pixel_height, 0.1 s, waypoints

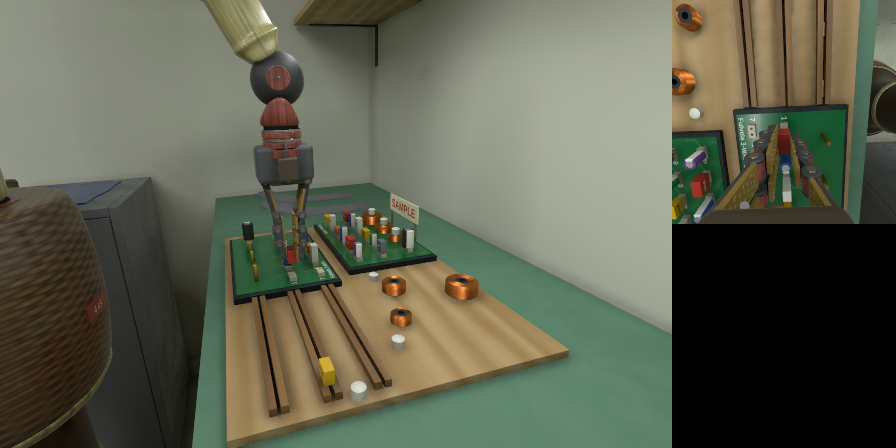R -90 237 602, 0 100 0, -96 0 -29, 14. Camera 325, -1 31 95, 100 4 0

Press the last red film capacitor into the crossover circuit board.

R289246089501500500486
